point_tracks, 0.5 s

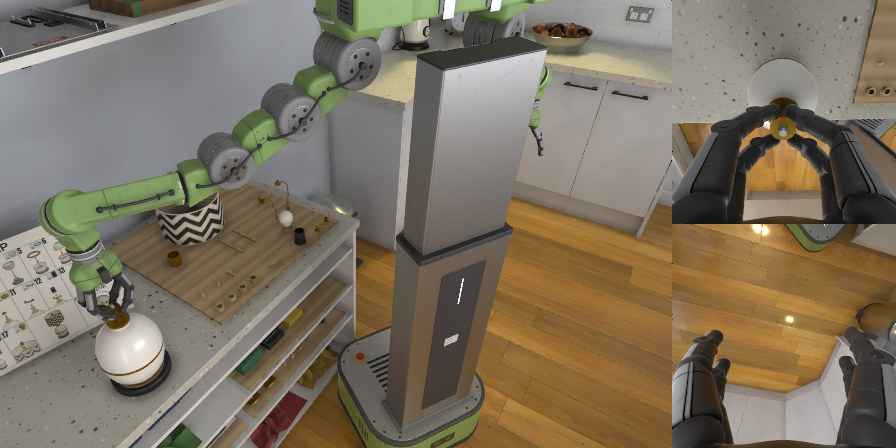R 641 -270 1628, 2 79 61, -94 -19 28, 126, tips 18 -74 147, 18 74 147, -18 74 147, -18 -74 147. L -484 180 1004, 3 79 61, 61 -50 61, 4, tips 18 8 147, 18 -12 147, -18 -12 147, -18 11 147. Base. Camera 1734, -3 -79 -61
0: (525.1, 114.1, 1.555)
1: (539.6, 149.1, 1.607)
2: (495.8, 143.2, 1.648)
3: (0.018, -0.074, 0.147)
4: (0.018, 0.074, 0.147)
5: (-0.018, 0.074, 0.147)
6: (-0.018, -0.074, 0.147)
10: (92.4, 265.5, 0.930)
11: (116.8, 302.8, 1.011)
12: (106.7, 309.5, 0.996)
13: (0.018, 0.008, 0.147)
14: (0.018, -0.012, 0.147)
15: (-0.018, -0.012, 0.147)
16: (-0.018, 0.011, 0.147)
base: (0.000, 0.000, 0.000)

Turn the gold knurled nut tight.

0: (525.1, 114.1, 1.555)
1: (539.5, 149.1, 1.607)
2: (495.8, 143.2, 1.648)
10: (92.7, 266.0, 0.930)
11: (116.4, 306.6, 1.003)
12: (107.2, 306.9, 1.003)
13: (0.019, 0.000, 0.144)
14: (0.018, 0.002, 0.142)
15: (-0.018, -0.001, 0.142)
16: (-0.018, 0.000, 0.142)
